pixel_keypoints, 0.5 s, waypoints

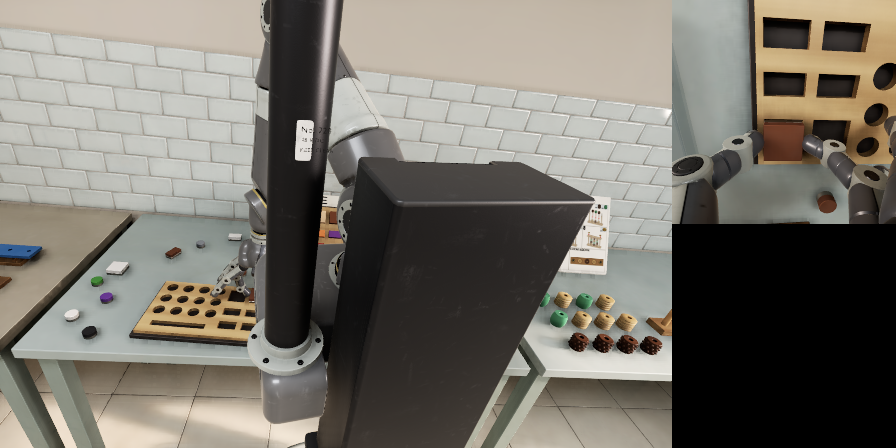R -217 188 951, -17 86 48, -99 -15 -7, 40, tips 0 -34 176, 30 110 168, 0 30 178, -30 110 168. Base. Camera 689, 11 -87 -48

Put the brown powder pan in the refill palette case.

R425547500435602500410597500t500496500i500500500m500504500r500500500 B500500500
